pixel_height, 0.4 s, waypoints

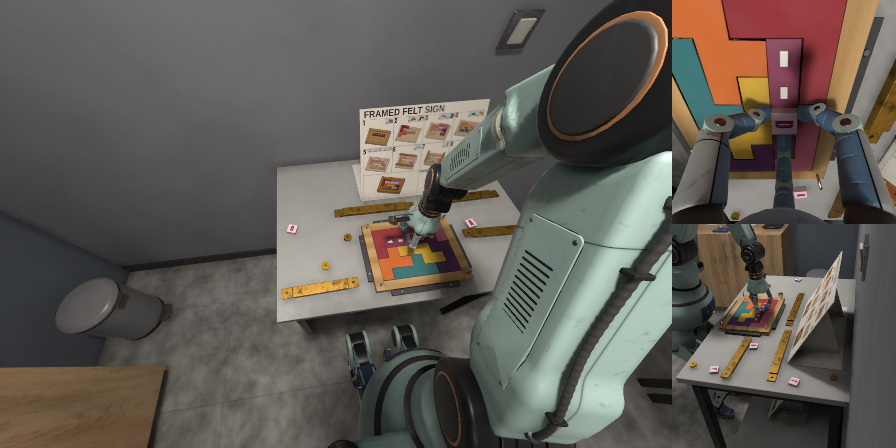R 239 616 337, 0 100 0, 38 0 93, 30, tips 0 -24 146, 21 12 146, -18 11 146. Base. Camera 656, 0 85 53, 100 0 0

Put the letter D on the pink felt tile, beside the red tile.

R411237034500500500484t500505498i495495497m502498499 B500500500
